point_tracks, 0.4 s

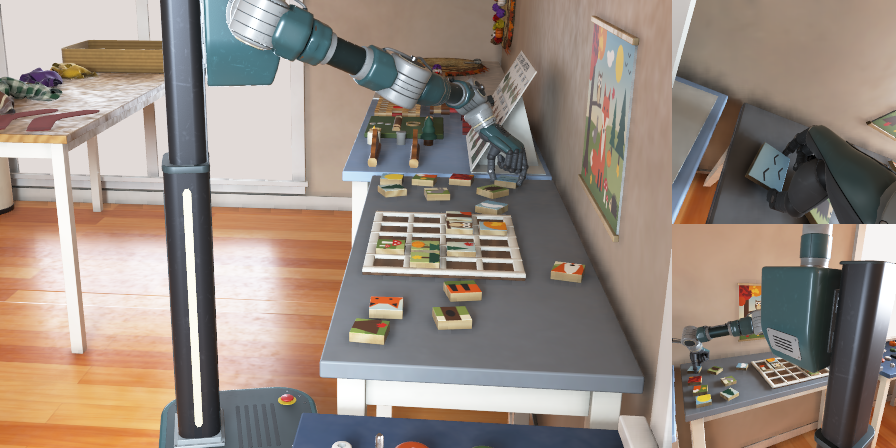R 417 -111 2180, -1 95 31, 88 15 -46, 32, tips 15 15 124, 15 80 125, 6 44 72, -10 40 64, -21 39 57. Base. Camera 589, 0 -95 -31
0: (508.6, 129.4, 2.142)
1: (495.2, 176.3, 2.192)
2: (515.6, 179.0, 2.168)
3: (0.015, 0.015, 0.124)
4: (0.015, 0.080, 0.125)
5: (0.006, 0.044, 0.072)
6: (-0.010, 0.040, 0.064)
7: (-0.021, 0.039, 0.057)
base: (0.000, 0.000, 0.000)

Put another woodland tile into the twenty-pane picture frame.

0: (509.9, 113.7, 2.115)
1: (499.2, 162.0, 2.160)
2: (514.2, 163.6, 2.145)
3: (0.015, 0.026, 0.123)
4: (0.016, 0.069, 0.124)
5: (0.006, 0.044, 0.067)
6: (-0.010, 0.040, 0.059)
7: (-0.020, 0.039, 0.054)
